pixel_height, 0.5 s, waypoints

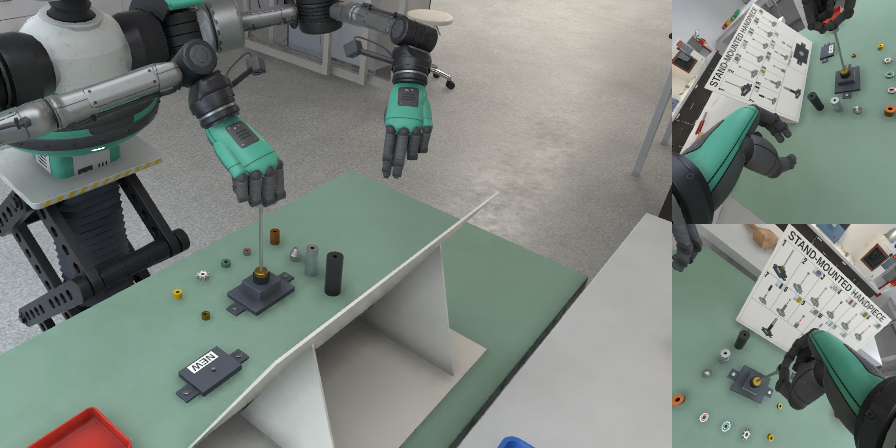R -84 480 775, 4 100 6, 77 1 -64, 0, tips 18 39 105, 20 50 106, 7 44 71, -10 40 64, -21 39 58. L 127 481 928, 0 100 -1, 8 1 100, 27, tips 15 -26 124, 24 -68 126, 7 -67 125, -10 -40 66, -22 -39 60. Base. Camera 656, 3 55 84, 100 -6 0

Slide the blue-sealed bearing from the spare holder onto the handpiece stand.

R259209166500500501500t501505499i501495498m500500494r500500495l500501496 L392164175500500500501t500500500i500500500m500500500r500500500l500500500 B500500500
